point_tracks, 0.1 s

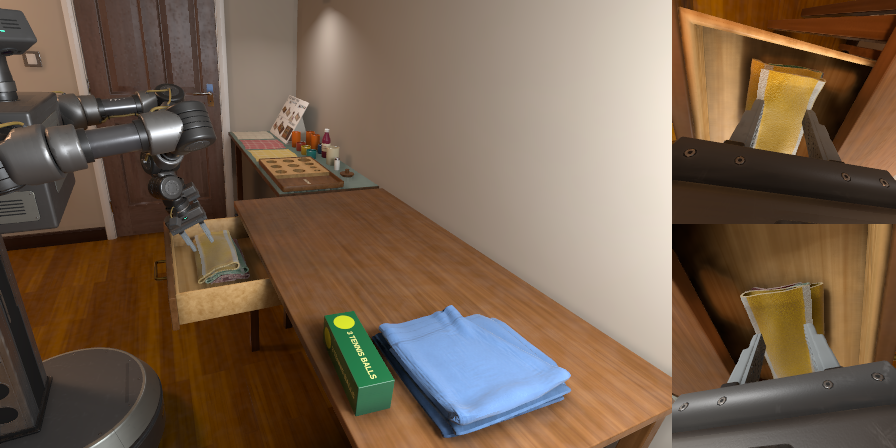R -422 58 1231, 32 79 53, -86 47 -18, 48. L -500 -19 1394, 32 79 53, 86 -47 18, 48. Base. Camera 1353, 6 -91 -41
0: (180.7, 211.0, 1.168)
1: (210.8, 236.4, 1.238)
2: (190.8, 246.9, 1.225)
10: (176.6, 189.6, 1.331)
11: (203.4, 213.2, 1.400)
12: (185.7, 222.1, 1.388)
base: (0.000, 0.000, 0.000)

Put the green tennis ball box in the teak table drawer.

0: (182.0, 204.7, 1.163)
1: (211.4, 231.3, 1.232)
2: (191.0, 241.3, 1.219)
10: (177.8, 184.1, 1.325)
11: (203.9, 208.7, 1.394)
12: (185.8, 217.2, 1.381)
